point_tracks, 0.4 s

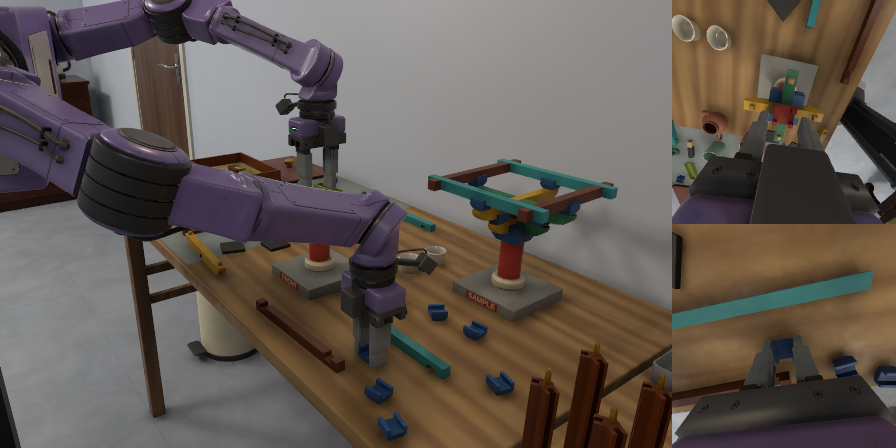R 53 193 854, 0 93 37, 55 31 -78, 27. L -34 -77 1055, 0 93 36, -81 21 -54, 43. Base. Camera 1304, 0 -93 -36
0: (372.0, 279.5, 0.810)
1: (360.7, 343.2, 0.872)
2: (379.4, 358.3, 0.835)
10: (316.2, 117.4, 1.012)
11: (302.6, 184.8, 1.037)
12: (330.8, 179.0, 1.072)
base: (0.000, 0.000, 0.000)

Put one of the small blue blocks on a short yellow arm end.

0: (371.0, 279.1, 0.810)
1: (361.6, 344.3, 0.869)
2: (376.6, 356.3, 0.840)
10: (280.7, 112.3, 1.070)
11: (269.1, 176.2, 1.095)
12: (296.5, 170.8, 1.131)
